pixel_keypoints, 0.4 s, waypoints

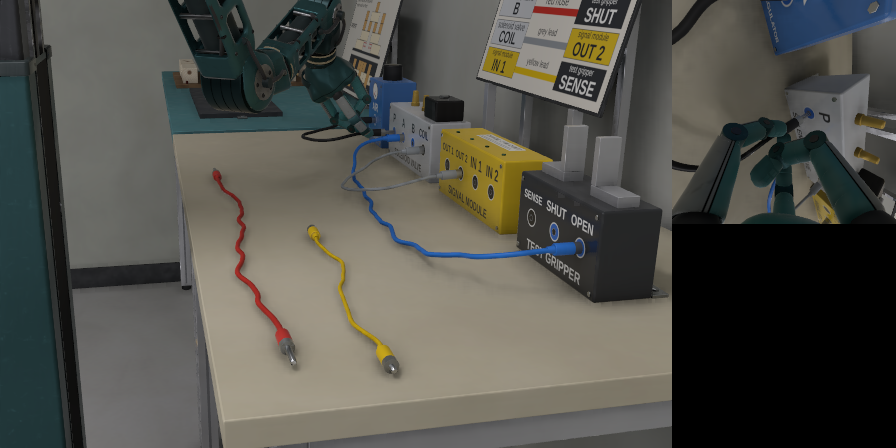R 56 -180 1504, 59 72 37, 71 -24 -66, 12, tips 0 -6 147, -19 -11 99, -14 8 152. Base. Camera 1145, 1 -96 -29

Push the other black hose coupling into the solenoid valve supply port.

R499279503534357500541352505t500508495i500500500m509497496 B500500500
